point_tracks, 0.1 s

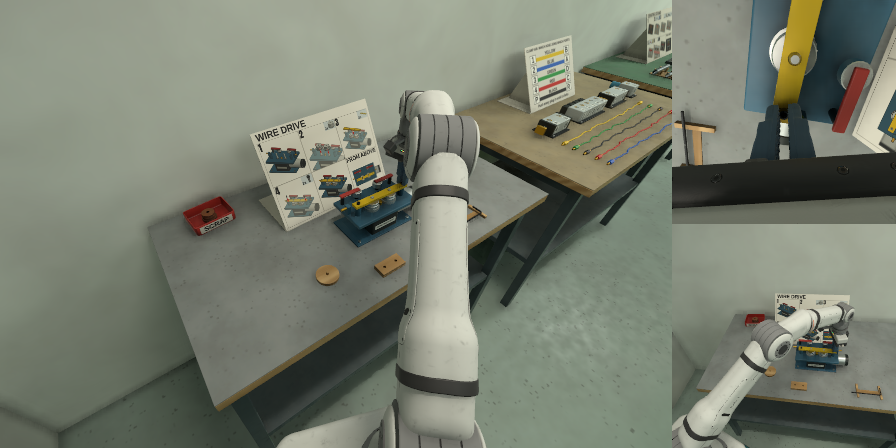R 197 -131 948, 0 72 69, -77 -44 47, 8. Base. Camera 696, 0 -73 -69
0: (407.9, 142.3, 0.866)
1: (405.6, 180.5, 0.942)
2: (397.6, 177.0, 0.955)
base: (0.000, 0.000, 0.000)

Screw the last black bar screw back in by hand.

0: (407.8, 142.3, 0.866)
1: (403.2, 180.7, 0.942)
2: (400.0, 176.9, 0.956)
